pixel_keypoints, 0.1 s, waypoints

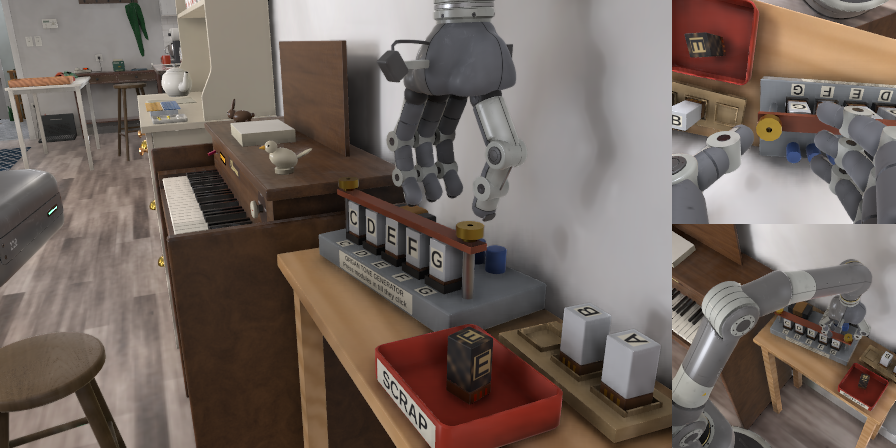R 134 -38 624, 3 95 31, -49 -26 83, 60, tips 0 -42 176, 30 40 178, 0 41 178, -30 40 178. Camera 1130, -4 -95 -32

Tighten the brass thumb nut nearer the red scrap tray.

R634294479665474486598453475t500500500i500500500m500500500r500499500
